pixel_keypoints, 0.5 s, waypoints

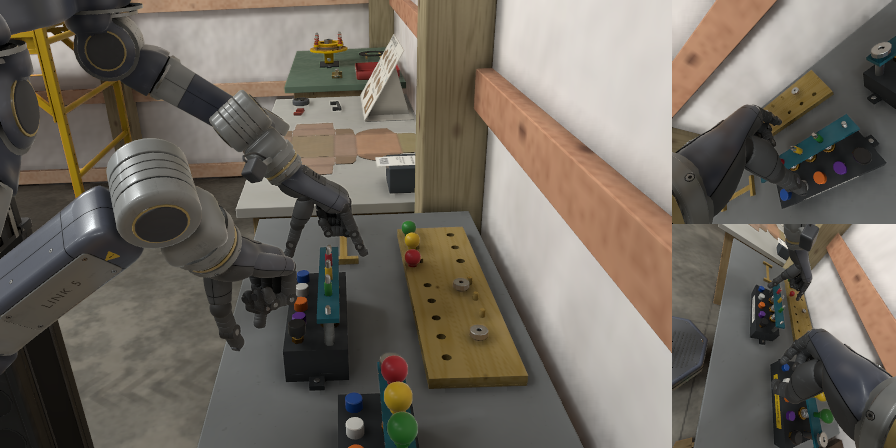R -97 115 668, 4 90 43, 47 -40 79, 15, tips 15 25 124, 16 68 126, 6 43 74, -10 40 66, -22 39 60. L -14 41 934, 4 90 43, -100 4 2, 71, tips 15 12 123, 15 -103 124, 6 -43 75, -10 -40 66, -21 -39 59. Base. Camera 598, -4 -90 -43

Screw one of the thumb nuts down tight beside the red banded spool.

R400508500404663503420642497t500500500i500499500m500500499r500500500l500500500 L518406512499514513541513510t500483501i500517501m500500500r500500500l500500500
